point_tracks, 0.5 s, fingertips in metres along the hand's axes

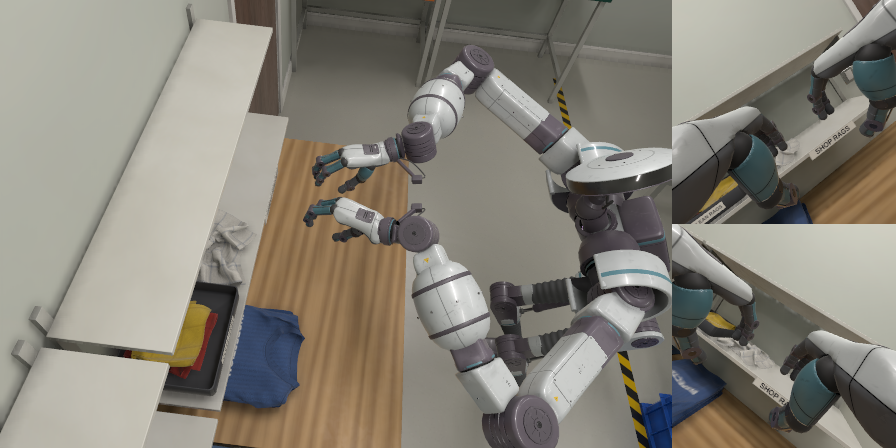R -11 -108 1338, -62 52 58, -77 -27 -58, 60, tips 21 18 153, 30 98 154, 5 98 155. L -25 7 1257, -60 30 74, 73 59 35, 60, tips 22 -18 153, 30 -98 154, 6 -98 155. Base. Camera 2194, 7 -58 -81
0: (360.4, 155.4, 1.268)
1: (342.3, 187.1, 1.361)
2: (319.2, 177.5, 1.315)
3 thumb: (0.021, 0.018, 0.153)
4 index: (0.030, 0.098, 0.154)
5 middle: (0.005, 0.098, 0.155)
10: (355.0, 210.6, 1.168)
11: (336.8, 235.2, 1.271)
12: (313.1, 216.4, 1.243)
13 thumb: (0.022, -0.018, 0.153)
14 index: (0.030, -0.098, 0.154)
15 middle: (0.006, -0.098, 0.155)
base: (0.000, 0.000, 0.000)

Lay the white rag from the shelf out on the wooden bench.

0: (335.7, 183.4, 1.236)
1: (318.8, 213.9, 1.329)
2: (294.3, 204.9, 1.282)
3 thumb: (0.021, 0.017, 0.153)
10: (327.9, 244.3, 1.131)
11: (311.2, 266.6, 1.234)
12: (286.1, 248.2, 1.206)
13 thumb: (0.022, -0.017, 0.153)
14 index: (0.030, -0.099, 0.154)
15 middle: (0.006, -0.099, 0.155)
